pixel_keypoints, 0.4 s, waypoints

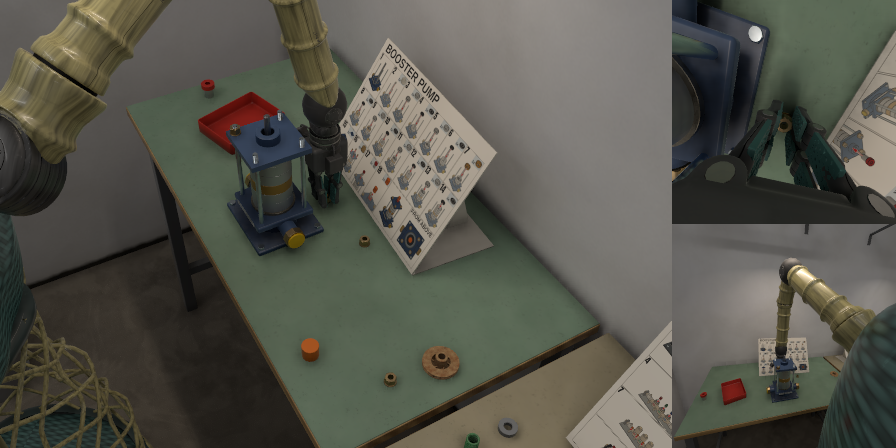R -23 -67 1580, -1 71 71, 87 -34 35, 16. Base. Camera 1112, 0 -70 -71

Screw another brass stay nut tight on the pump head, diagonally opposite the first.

R496359478491429480502422480 B500500500
